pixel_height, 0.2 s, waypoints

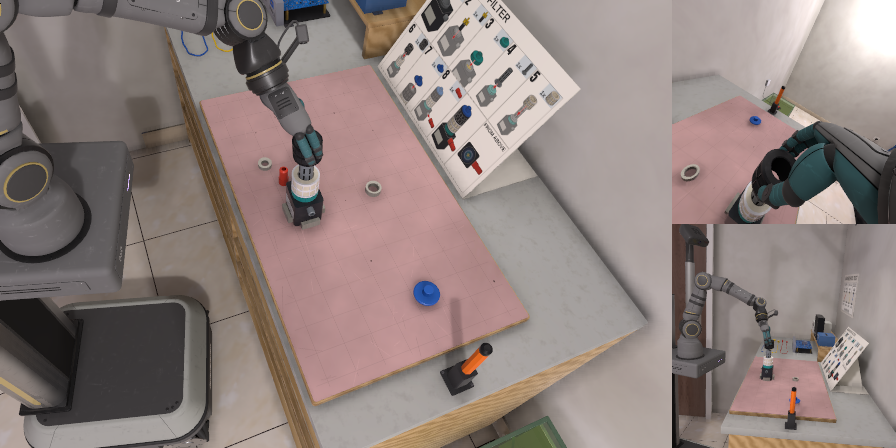R 15 643 569, 31 94 13, 38 0 -92, 42, tips 13 9 105, 18 63 105, 3 64 105. Camera 856, 8 84 54, 100 -9 0

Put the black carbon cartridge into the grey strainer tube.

R309143213500500500485t500512499i500493499m500495498
